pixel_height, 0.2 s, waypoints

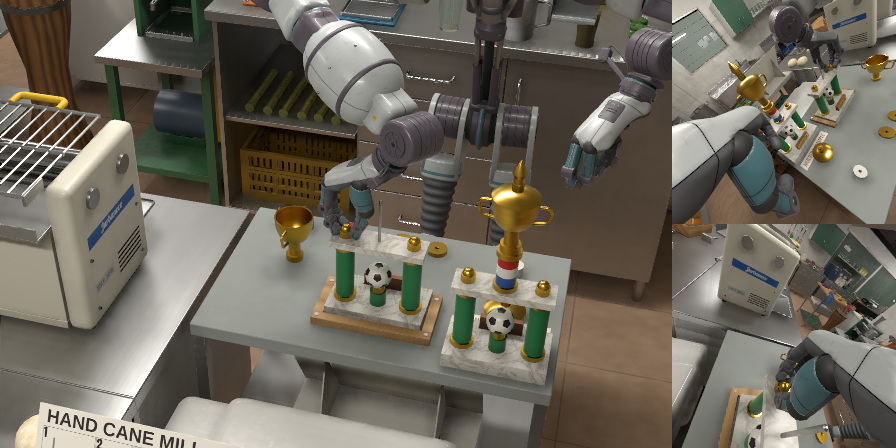R 26 1080 1489, 0 100 -1, -78 0 62, 14, tips 21 41 152, 33 77 154, 8 75 154. L 463 989 1509, 1 100 0, 72 -1 69, 29, tips 24 -24 133, 24 -92 135, 9 -54 93. Base. Camera 1273, 0 58 81, 100 0 0

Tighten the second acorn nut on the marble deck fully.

R347225195501512500486t504517494i499492498m500494497 L587180284500500500501t500501500i500500500m500500500 B500500500
